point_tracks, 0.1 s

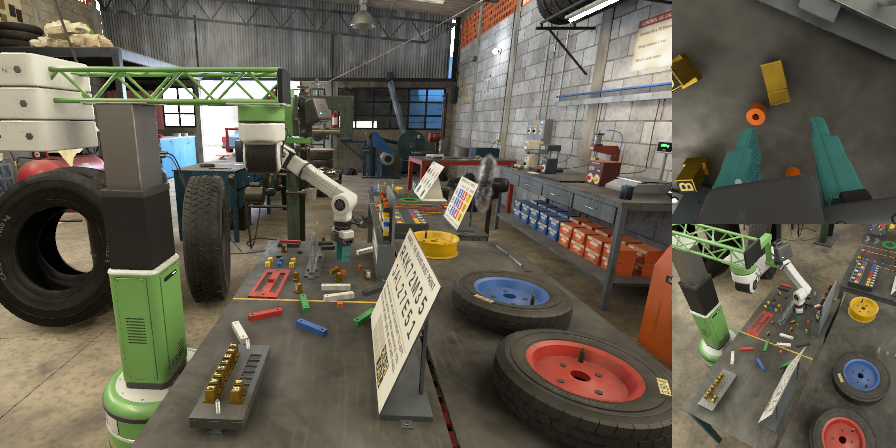R 25 136 1586, -1 97 25, -49 -22 84, 44. Base. Camera 588, 1 -97 -25
0: (341.7, 228.2, 1.556)
1: (345.5, 259.7, 1.559)
2: (337.4, 254.9, 1.613)
base: (0.000, 0.000, 0.000)

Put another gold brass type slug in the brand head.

0: (341.1, 228.5, 1.554)
1: (344.8, 260.0, 1.557)
2: (336.7, 255.2, 1.611)
